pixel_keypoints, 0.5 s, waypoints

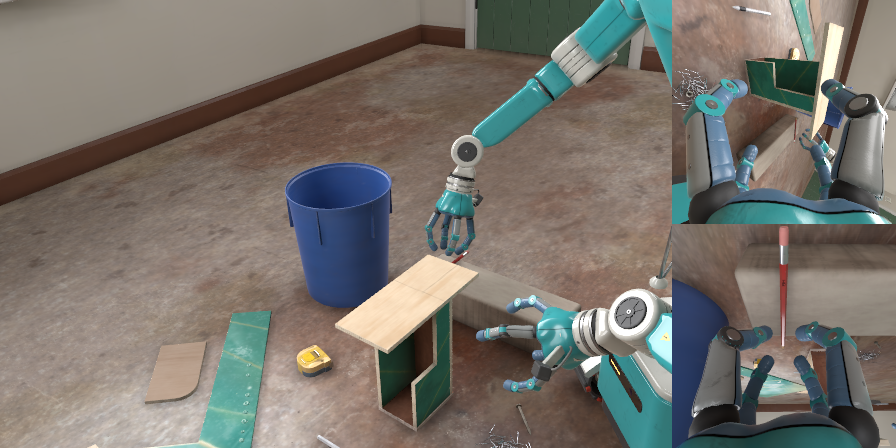R 242 51 1406, -17 96 20, 5 21 -98, 38, tips 0 -26 123, 26 0 123, 0 25 123, -25 0 123. L 259 178 941, -54 27 79, -83 -33 -45, 100, tips 0 57 124, 56 0 123, 0 -57 123, -56 0 123. Camera 885, -9 -87 -48

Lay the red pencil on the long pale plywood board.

R617485511604558509609567514t500500500i500500500m500501500r499500500 L744664500644664498703695501t500500500i500500500m500500500r500500500
